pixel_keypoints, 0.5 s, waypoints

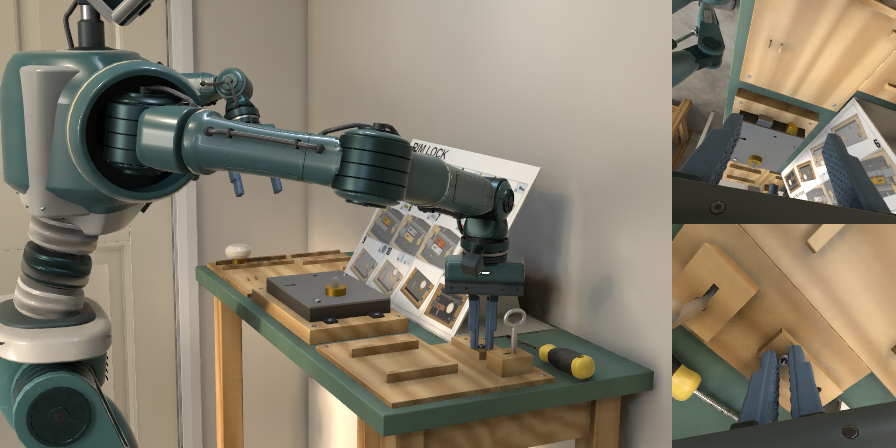R 212 168 1478, 0 98 20, -99 -3 12, 10. L -146 -68 1912, 24 94 -23, 86 -9 51, 69. Base. Camera 477, 0 -98 -20

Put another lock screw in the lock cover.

R643527501647647502633647500 L408357500 B500500500
